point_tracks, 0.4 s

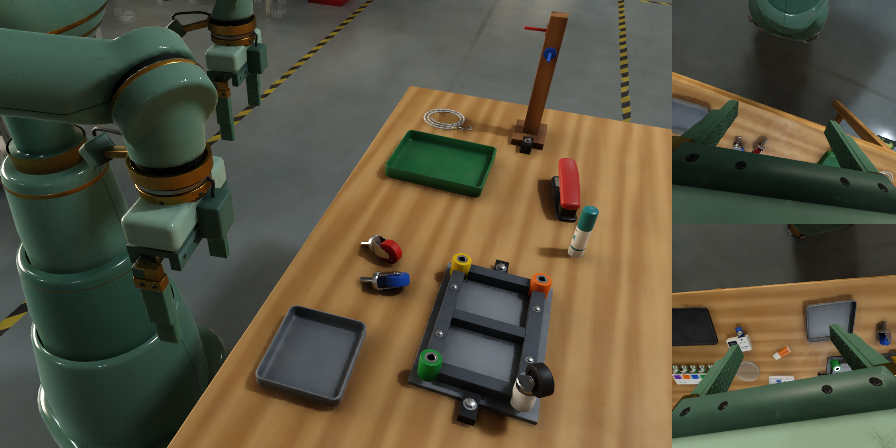R -140 61 554, -1 78 62, 22 -60 77, 110. L -150 -175 882, -1 78 62, 22 -61 76, 110. Camera 638, 1 -78 -62
0: (174.4, 184.3, 0.479)
1: (165.5, 332.8, 0.504)
2: (219.4, 242.5, 0.604)
10: (232.7, 38.5, 0.808)
11: (254.1, 95.6, 0.932)
12: (225.5, 132.8, 0.833)

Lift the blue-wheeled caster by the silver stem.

0: (181.4, 218.2, 0.502)
1: (172.6, 358.7, 0.527)
2: (223.5, 267.6, 0.626)
10: (235.3, 63.4, 0.831)
11: (255.9, 115.8, 0.955)
12: (228.3, 154.4, 0.856)
